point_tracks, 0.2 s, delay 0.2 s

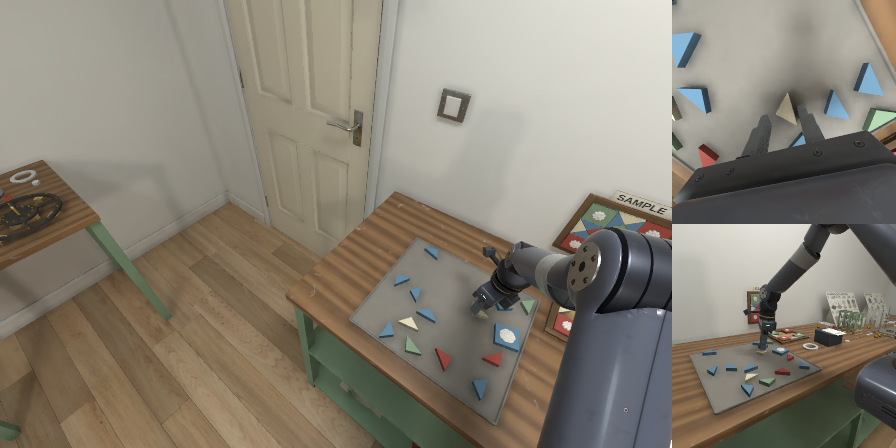R 393 219 807, -6 63 78, 88 -34 34, 40. Base. Camera 771, 0 -72 -70
0: (502.6, 283.4, 0.713)
1: (472.6, 309.1, 0.797)
2: (488.6, 299.5, 0.817)
base: (0.000, 0.000, 0.000)

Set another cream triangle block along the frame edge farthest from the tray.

0: (499.1, 288.3, 0.728)
1: (470.0, 313.0, 0.812)
2: (485.8, 303.5, 0.832)
